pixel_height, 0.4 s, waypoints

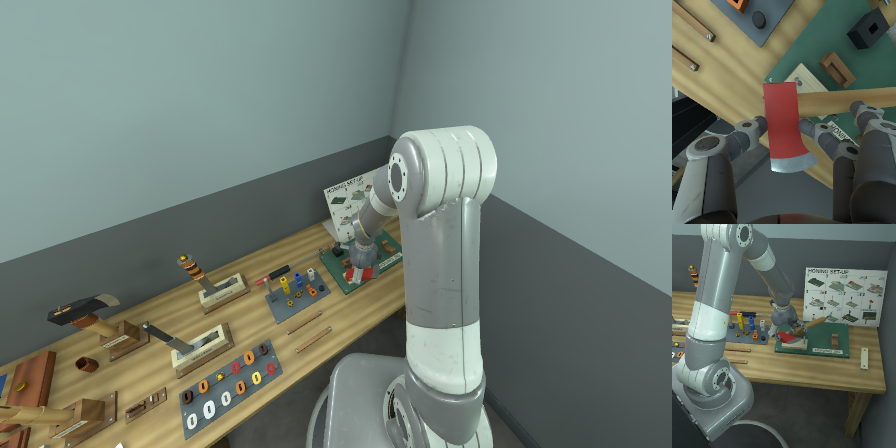R 95 766 462, 1 100 2, 32 -2 95, 39, tips 0 -33 175, 30 95 176, 0 30 178, -30 95 176. Base. Camera 917, 0 73 68, 100 0 0

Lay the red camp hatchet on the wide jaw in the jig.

R368280127500562499461t500527493i500500500m500464488r500499500 B500500500
